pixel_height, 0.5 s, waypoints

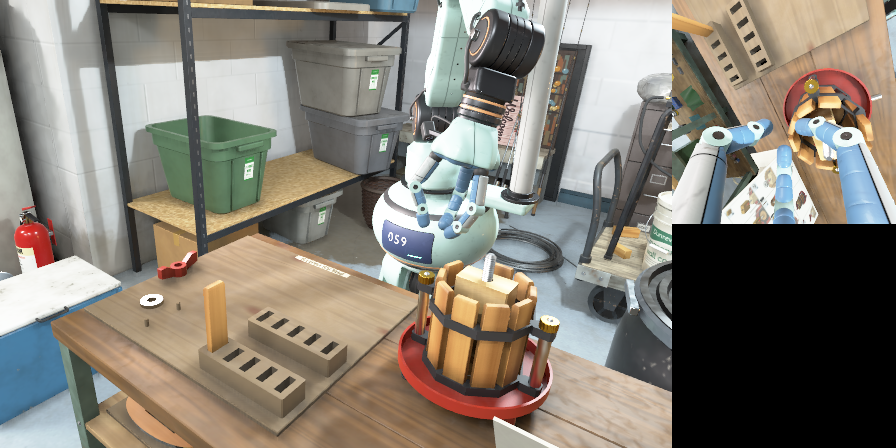R 162 273 656, -24 97 -10, 97 23 -3, 29, tips 0 -23 146, 20 11 146, -19 11 146. Base. Camera 549, 2 39 92, 100 -4 0

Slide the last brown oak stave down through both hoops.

R305242236486541494499t500500500i501500501m500500500 B500500500
